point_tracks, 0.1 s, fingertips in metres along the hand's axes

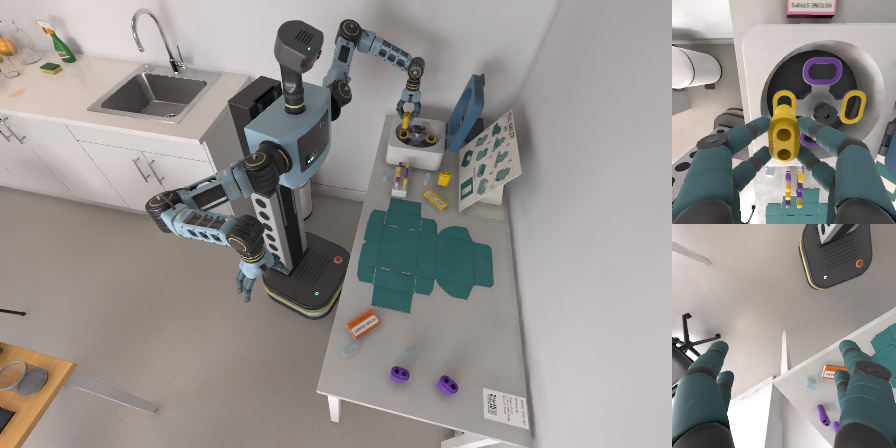R -205 158 921, 1 62 79, 75 -53 40, 112, tips 19 -66 131, 19 66 131, -19 66 131, -19 -66 131. L 332 -507 1518, 0 62 79, 97 19 -16, 25, tips 19 20 130, 19 -21 131, -19 -20 130, -19 21 130. Base. Camera 1094, -1 -61 -79
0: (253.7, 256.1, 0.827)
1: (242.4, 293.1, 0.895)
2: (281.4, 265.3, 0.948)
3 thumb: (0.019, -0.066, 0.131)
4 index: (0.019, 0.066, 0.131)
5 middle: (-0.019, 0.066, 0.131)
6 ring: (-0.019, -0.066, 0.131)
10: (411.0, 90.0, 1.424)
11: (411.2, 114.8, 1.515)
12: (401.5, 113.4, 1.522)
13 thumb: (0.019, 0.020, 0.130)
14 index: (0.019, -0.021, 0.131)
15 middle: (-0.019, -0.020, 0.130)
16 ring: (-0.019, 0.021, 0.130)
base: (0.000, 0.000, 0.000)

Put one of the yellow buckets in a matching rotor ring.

0: (253.9, 255.8, 0.827)
1: (242.5, 292.9, 0.895)
2: (281.6, 265.1, 0.948)
10: (409.9, 96.3, 1.451)
11: (408.6, 120.2, 1.543)
12: (402.2, 119.3, 1.548)
13 thumb: (0.018, 0.007, 0.126)
14 index: (0.020, 0.001, 0.122)
15 middle: (-0.018, 0.000, 0.122)
16 ring: (-0.018, 0.000, 0.121)
